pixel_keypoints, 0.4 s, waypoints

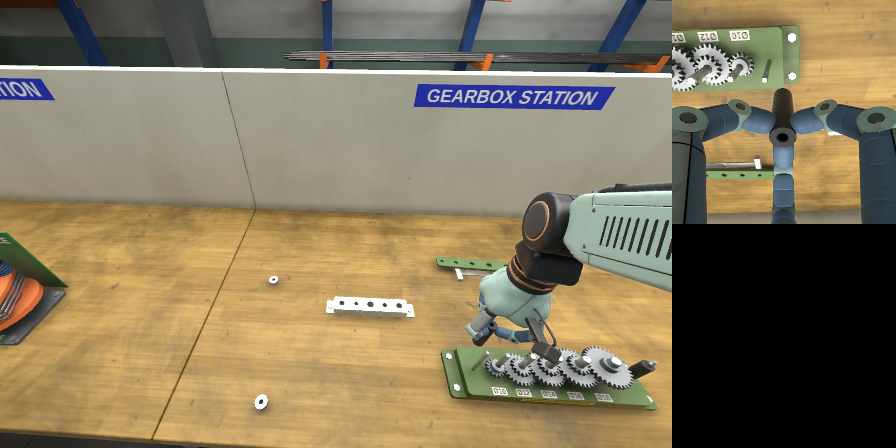R 275 190 477, -1 75 66, -82 -39 43, 15, tips 0 -16 131, 13 7 132, -14 8 131. Base. Camera 646, 0 -75 -66

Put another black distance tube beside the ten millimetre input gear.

R700604461672668472659658460t500507496i490494493m510495494 B500500500
